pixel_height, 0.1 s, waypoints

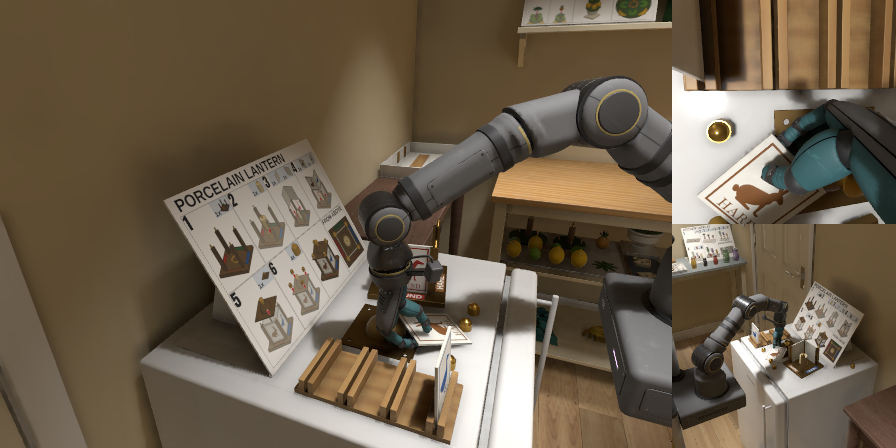R 123 434 548, 69 69 22, -66 72 -20, 13, tips 13 26 104, 17 52 105, 3 52 105. Base. Camera 459, -1 40 92, 100 3 0

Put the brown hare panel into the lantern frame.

R425320048498500500501t500500500i501501500m500500500 B500501500
